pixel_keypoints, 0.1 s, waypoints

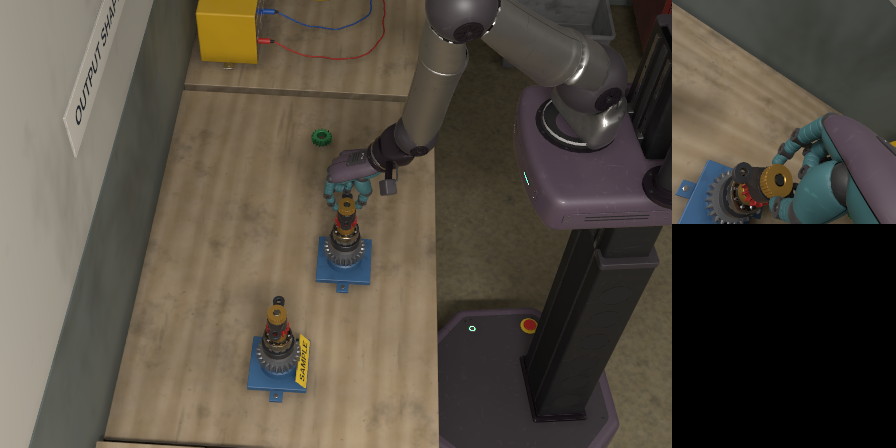R 19 -38 1750, -3 62 78, -97 -19 12, 15, tips 8 25 124, 22 65 126, 7 44 69, -10 42 62, -22 41 56. Base. Camera 1536, 2 -62 -78

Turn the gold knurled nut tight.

R511405500514470500504467499t511513497i494487496m500500499r500500499l500500499 B499500500
